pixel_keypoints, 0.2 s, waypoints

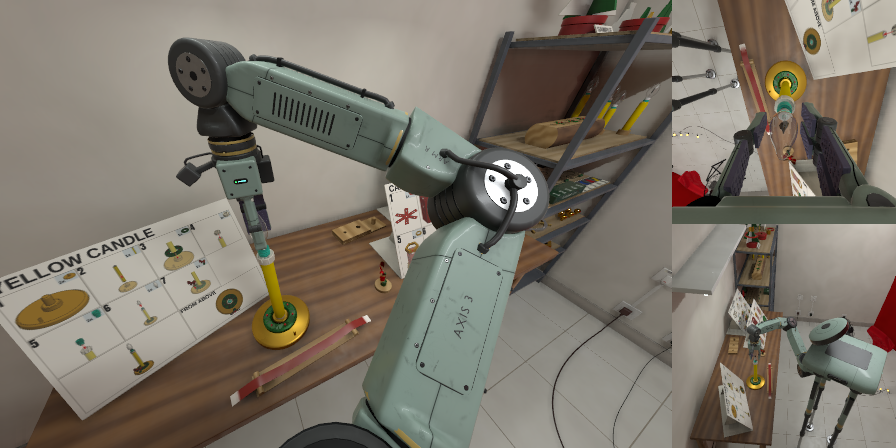R -145 15 420, 3 81 58, -32 -54 78, 44. Base. Camera 1343, 0 -81 -59

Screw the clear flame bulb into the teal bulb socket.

R406419506431521516414501488
